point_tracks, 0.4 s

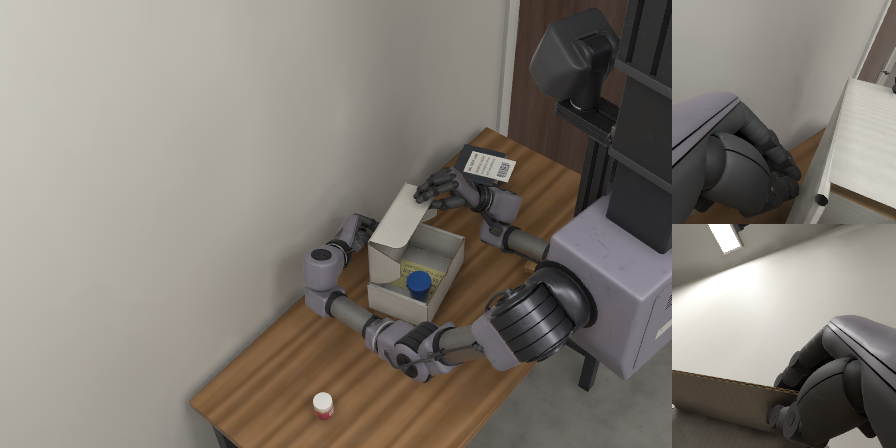R 188 -53 1982, -96 27 -6, -14 -68 -72, 0, tips 15 38 124, 21 52 125, 5 52 125, -12 43 56, -28 40 51. L 107 23 2048, 81 12 58, 25 82 -52, 0, tips 14 -43 124, 21 -52 126, 5 -50 125, -12 -41 60, -27 -39 55. Base. Camera 1702, -8 -65 -75
0: (472.1, 184.6, 1.989)
1: (420.7, 202.1, 1.989)
2: (420.0, 195.8, 1.975)
3: (0.015, 0.038, 0.124)
4: (0.021, 0.052, 0.125)
5: (0.005, 0.052, 0.125)
6: (-0.012, 0.043, 0.056)
7: (-0.028, 0.040, 0.051)
10: (339.6, 226.9, 1.979)
11: (383.0, 236.8, 2.043)
12: (380.6, 229.6, 2.053)
13: (0.014, -0.043, 0.124)
14: (0.021, -0.052, 0.126)
15: (0.005, -0.050, 0.125)
16: (-0.012, -0.041, 0.060)
17: (-0.027, -0.039, 0.055)
base: (0.000, 0.000, 0.000)

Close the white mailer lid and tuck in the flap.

0: (471.1, 192.2, 2.008)
1: (419.8, 207.7, 2.003)
2: (419.8, 201.7, 1.988)
3: (0.014, 0.044, 0.121)
4: (0.021, 0.050, 0.124)
5: (0.005, 0.043, 0.120)
7: (-0.027, 0.040, 0.051)
10: (340.0, 227.0, 1.979)
11: (383.4, 236.8, 2.043)
12: (381.0, 229.6, 2.054)
13: (0.016, -0.046, 0.123)
14: (0.021, -0.049, 0.125)
15: (0.005, -0.049, 0.124)
16: (-0.011, -0.041, 0.060)
